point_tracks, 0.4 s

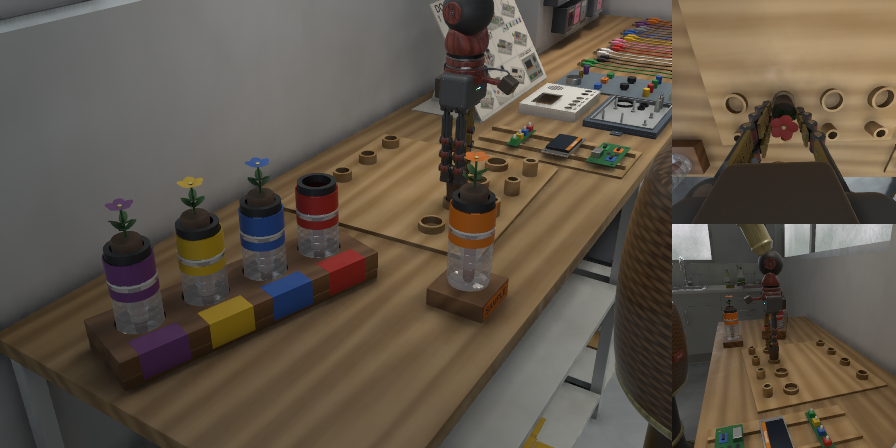R 220 -101 1302, 3 88 47, 54 -41 74, 38. Base. Camera 614, -3 -88 -47
0: (461.8, 102.1, 1.246)
1: (451.1, 172.4, 1.281)
2: (464.6, 161.0, 1.324)
base: (0.000, 0.000, 0.000)

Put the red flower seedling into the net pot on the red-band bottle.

0: (457.6, 79.9, 1.218)
1: (447.0, 152.0, 1.254)
2: (460.6, 141.6, 1.294)
